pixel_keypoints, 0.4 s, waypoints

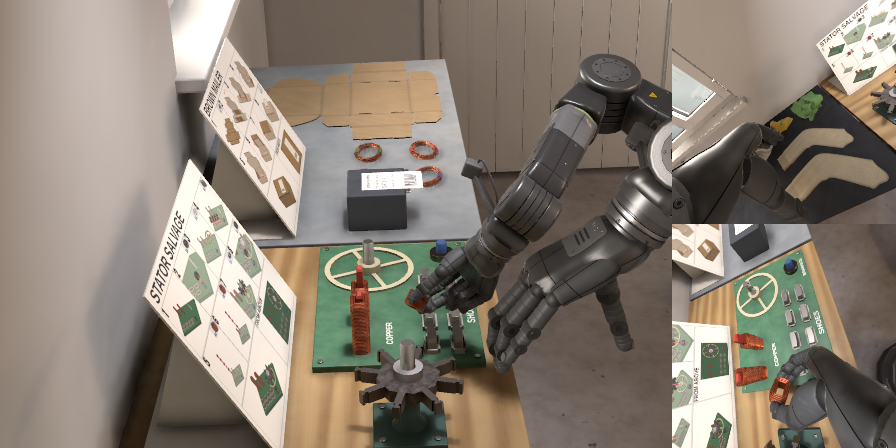R 122 109 1584, -81 58 7, 27 27 93, 30, tips 15 25 124, 23 70 125, 6 70 125, -10 43 56, -22 42 51. L 214 113 1029, 6 89 45, 100 -6 -1, 96, tips 15 12 123, 21 -106 124, 4 -106 125, -13 -107 122, -28 -104 102. Base. Camera 939, -5 -89 -45

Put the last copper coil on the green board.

R597471513549568533551558524t501518495i499492498m500492498r500499500l501499501 L728508500 B500500500
